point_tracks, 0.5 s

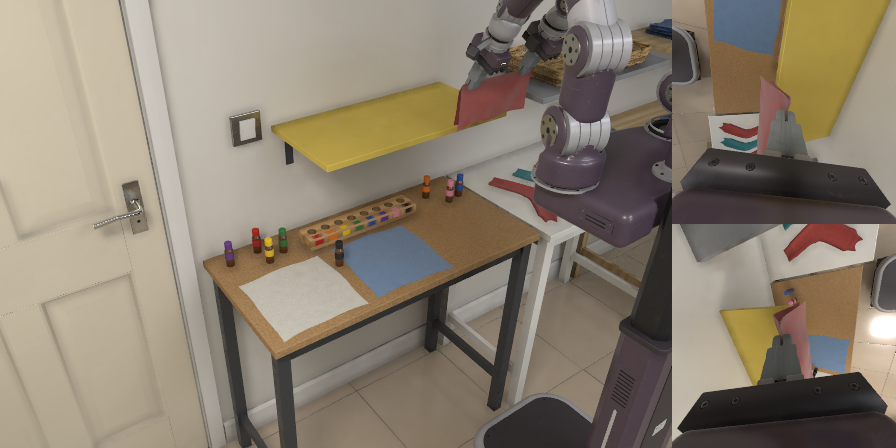R 496 -408 1611, -25 53 81, 49 79 -37, 2. L 341 -352 1531, -23 55 80, -49 -78 39, 2. Base. Camera 1027, -2 -84 -54
0: (548.0, 32.0, 1.514)
1: (521.1, 64.9, 1.615)
2: (526.2, 70.7, 1.607)
10: (492.8, 44.4, 1.434)
11: (469.1, 78.9, 1.535)
12: (474.2, 85.0, 1.527)
base: (0.000, 0.000, 0.000)

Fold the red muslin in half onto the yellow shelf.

0: (546.2, 31.1, 1.516)
1: (519.5, 63.8, 1.618)
2: (523.9, 69.2, 1.610)
10: (491.3, 43.2, 1.437)
11: (467.2, 77.1, 1.539)
12: (472.6, 83.8, 1.530)
base: (0.000, 0.000, -0.001)
